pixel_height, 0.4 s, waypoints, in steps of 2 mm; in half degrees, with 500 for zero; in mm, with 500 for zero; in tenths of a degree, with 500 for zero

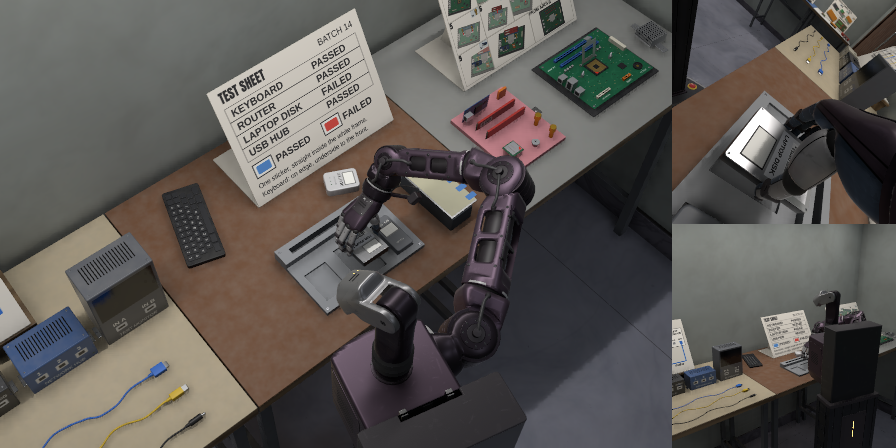R 28 1554 1035, 2 100 -8, -78 -3 -63, 65, tips 13 1 105, 18 79 106, 3 79 105, -10 79 102, -24 77 91. Base. Camera 2430, -2 82 57, 100 2 0

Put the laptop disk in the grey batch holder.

R360249425500500499486t499517500i500492501m500495500r501497500l500501500 B500500500
